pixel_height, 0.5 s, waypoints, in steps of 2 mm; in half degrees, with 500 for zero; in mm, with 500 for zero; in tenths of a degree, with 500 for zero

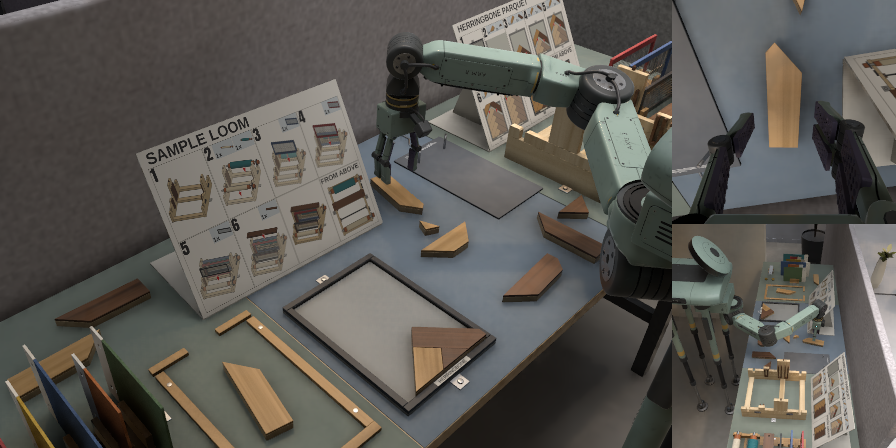R 130 780 1189, 0 100 0, -86 0 -52, 63. Base. Camera 1677, 0 62 79, 100 0 0

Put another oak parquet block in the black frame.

R395184426500501500500
